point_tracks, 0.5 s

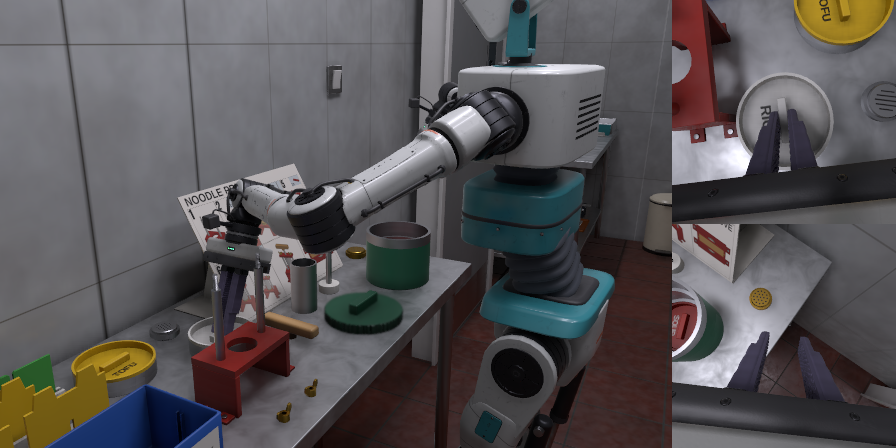R 191 -125 1643, -46 84 28, 5 -29 95, 40. L -217 199 1127, -19 98 -7, -86 -14 49, 12. Base. Camera 564, -1 -96 -29
0: (425.4, 140.1, 1.609)
1: (404.3, 180.4, 1.614)
2: (403.0, 175.7, 1.671)
10: (234.6, 265.3, 1.136)
11: (215.4, 325.2, 1.135)
12: (228.1, 328.8, 1.120)
base: (0.000, 0.000, 0.000)

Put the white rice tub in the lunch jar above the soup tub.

0: (425.6, 140.1, 1.609)
1: (404.5, 180.3, 1.614)
2: (403.1, 175.6, 1.671)
10: (244.0, 214.7, 1.108)
11: (222.4, 274.2, 1.115)
12: (228.2, 277.2, 1.101)
